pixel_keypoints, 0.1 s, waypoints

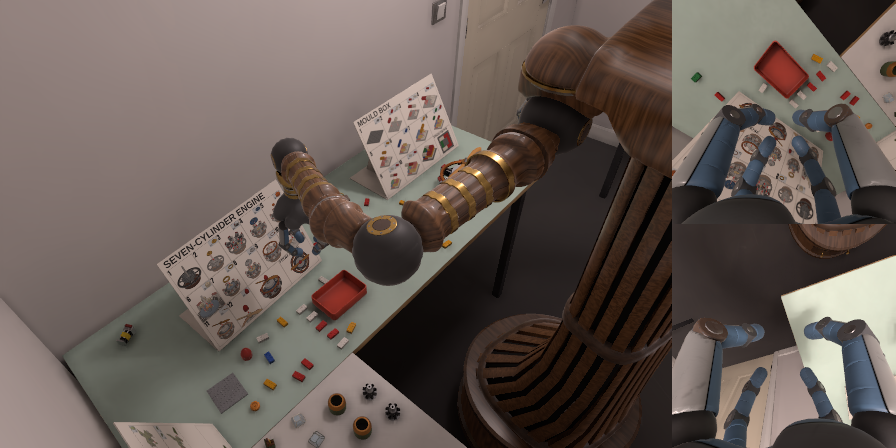R 738 -346 1757, 9 71 70, -94 -16 29, 83, tips 0 -51 178, 52 0 179, 0 51 178, -52 0 179. L -73 50 1275, 10 71 70, 67 47 -57, 42, tips 0 31 179, 30 0 179, 0 -31 179, -30 0 179. Base. Camera 1965, -9 -71 -70

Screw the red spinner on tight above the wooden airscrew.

R710310500718358500688353499t500500500i500500500m500499500r500500500 L429523471447576479429567467t500500500i499500500m500500500r500500500 B500500500
